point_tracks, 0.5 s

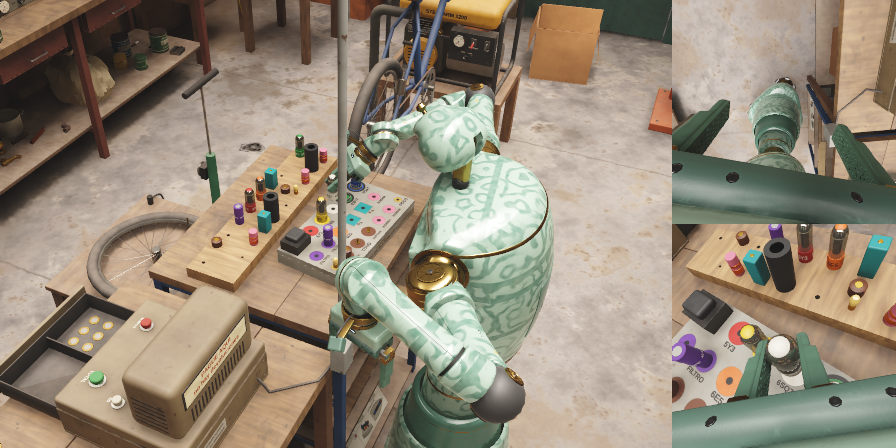R -14 -115 2103, -72 62 31, -20 -61 76, 28. L 44 255 1352, 0 77 64, -72 -44 53, 110. Base. Camera 1390, 0 -77 -64
0: (360.6, 156.1, 2.066)
1: (331.6, 187.9, 2.085)
2: (328.3, 178.4, 2.121)
10: (360.2, 316.4, 1.275)
11: (333.7, 342.4, 1.387)
12: (385.7, 380.6, 1.317)
base: (0.000, 0.000, 0.000)

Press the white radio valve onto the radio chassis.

0: (360.9, 157.2, 2.069)
1: (331.0, 186.3, 2.097)
2: (329.5, 182.0, 2.114)
10: (360.6, 316.5, 1.275)
11: (334.0, 342.5, 1.386)
12: (386.0, 380.7, 1.317)
